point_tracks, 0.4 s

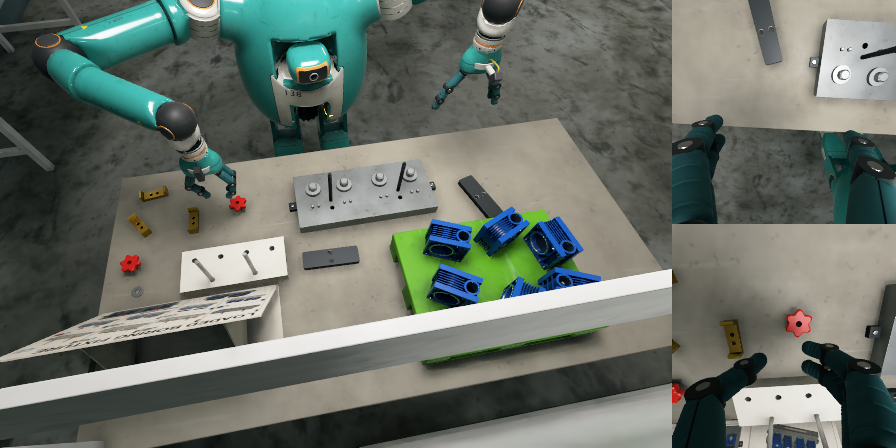R -300 -81 870, 4 50 86, 98 -16 5, 37, tips 0 -27 145, 12 27 147, -12 27 146. L 326 -313 870, 2 50 87, -98 16 -7, 126, tips 0 75 145, 12 -74 147, -12 -74 147. Base. Camera 822, -1 -50 -87
0: (198.2, 159.4, 0.766)
1: (204.8, 192.8, 0.868)
2: (227.6, 189.2, 0.871)
3: (0.000, -0.027, 0.145)
4: (0.012, 0.027, 0.147)
5: (-0.012, 0.027, 0.146)
10: (480.9, 55.4, 0.766)
11: (436.5, 103.0, 0.865)
12: (491.9, 95.3, 0.876)
13: (0.000, 0.075, 0.145)
14: (0.012, -0.074, 0.147)
15: (-0.012, -0.074, 0.147)
base: (0.000, 0.000, 0.000)

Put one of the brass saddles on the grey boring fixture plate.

0: (168.0, 179.3, 0.797)
1: (177.6, 209.3, 0.899)
2: (199.7, 205.8, 0.902)
4: (0.012, 0.028, 0.146)
